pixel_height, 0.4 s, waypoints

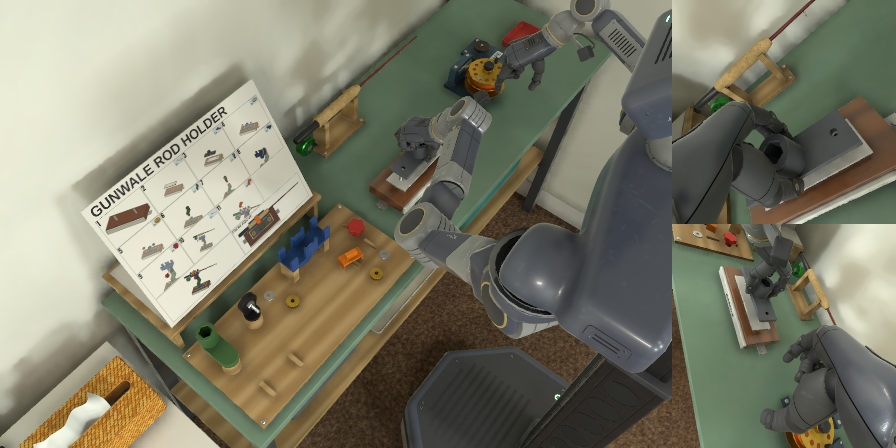R 414 1078 1091, 0 100 0, -100 0 -9, 42, tips 15 8 125, 15 86 126, 6 43 75, -10 40 66, -21 39 60. L 191 1180 984, 0 100 1, 76 1 -65, 42, tips 15 -17 124, 23 -74 125, 6 -73 125, -10 -43 56, -22 -42 50. Base. Camera 1252, 0 83 55, 100 0 0

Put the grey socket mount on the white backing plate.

R514086174500500500499t500500500i500500500m500500500r500500500l500500500 L416153062501501499485t503468491i498518496m500516496r500500500l501501501 B500500500
